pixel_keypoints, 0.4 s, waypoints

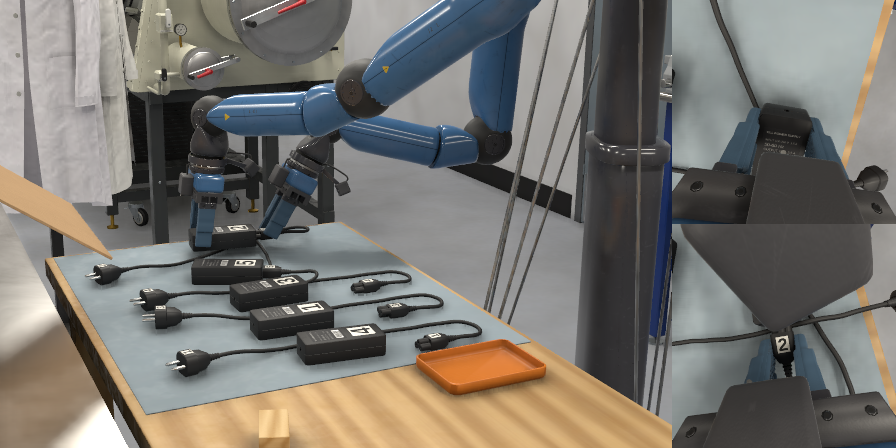R -124 9 1961, -48 88 8, -32 -26 91, 24. L -251 22 1921, -12 96 24, -31 -27 91, 49. Base. Camera 1445, 0 -96 -28

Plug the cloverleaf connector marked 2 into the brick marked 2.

R463422500434508505431503494 L370421500363508498369522503 B500500500
